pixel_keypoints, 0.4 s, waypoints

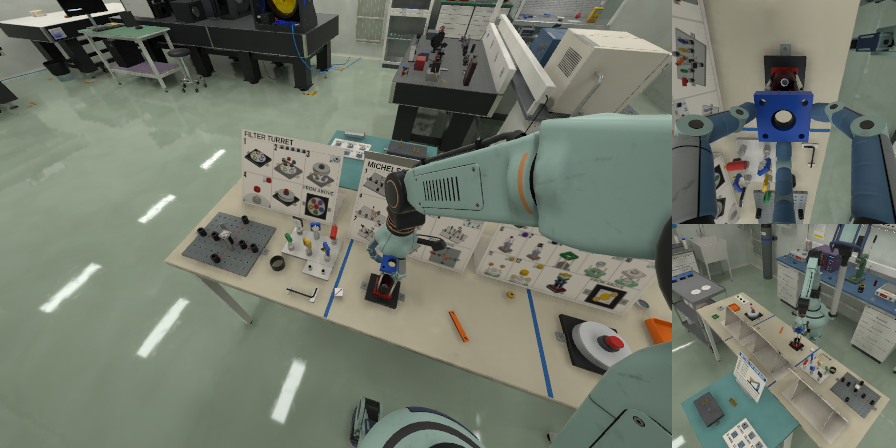R 139 98 587, 3 63 78, -74 54 -40, 51, tips 0 -39 146, 33 19 146, -21 12 145. Base. Camera 699, 0 -63 -78

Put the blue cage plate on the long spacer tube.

R561517509559547502546566513t500512497i489489496m506495498 B500500500
